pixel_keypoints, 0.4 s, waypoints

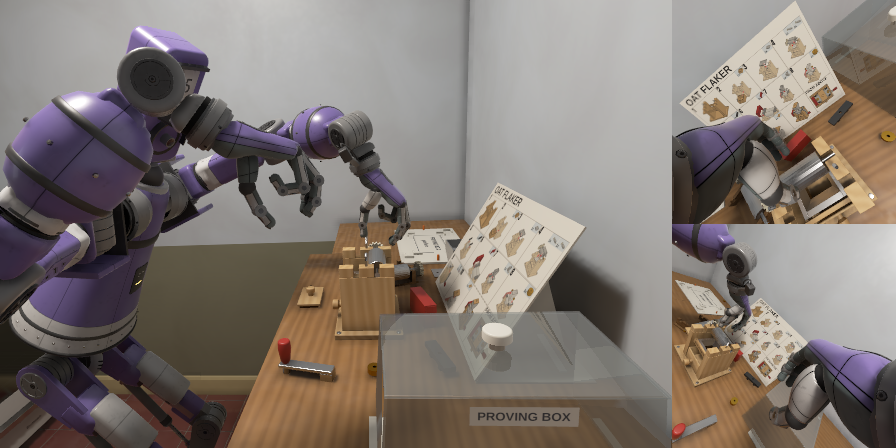R -67 -16 555, 25 92 31, 90 -34 27, 38, tips 15 20 124, 24 73 125, 6 73 125, -10 41 66. L 91 23 855, -20 93 30, -98 -22 2, 45, tips 15 -17 125, 23 -77 126, 6 -77 126, -10 -41 66. Base. Camera 437, -6 -97 -25

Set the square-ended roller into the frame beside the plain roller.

R424352500430492499472470501t500500500r500500499 L557433526530507531563517522t500504500i500497500m500497500r500500500 B500500500
